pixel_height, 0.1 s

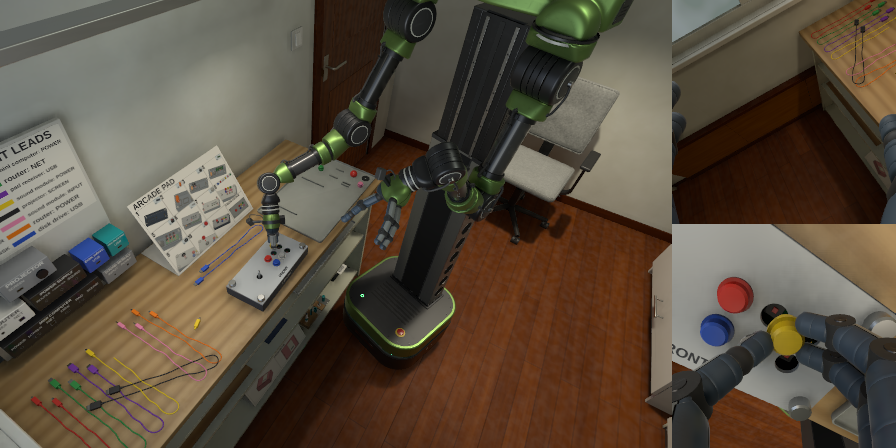R -155 1092 948, 1 100 1, -18 0 98, 14, tips 0 -15 145, 12 16 146, -12 15 147. L 109 662 632, -61 53 -59, -49 34 81, 126, tips 0 75 145, 12 -75 147, -12 -74 146. Base. Camera 1184, 5 72 70, 100 -7 0

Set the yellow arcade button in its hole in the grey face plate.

R272247076499500500486t500509497i500493498m500491496 L362227522500500500500t500499500i500500500m500500500 B500500500
